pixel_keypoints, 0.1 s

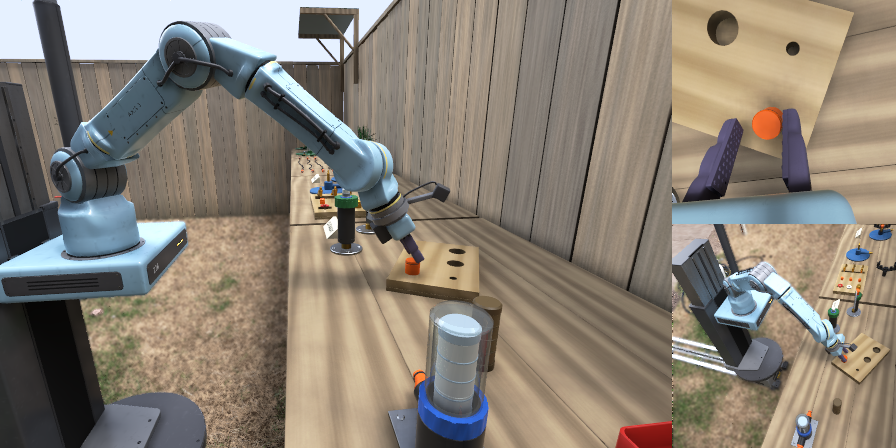R 148 56 650, 53 80 29, 12 27 -96, 38. Camera 304, -1 -96 -28

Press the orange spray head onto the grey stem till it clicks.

R546475511
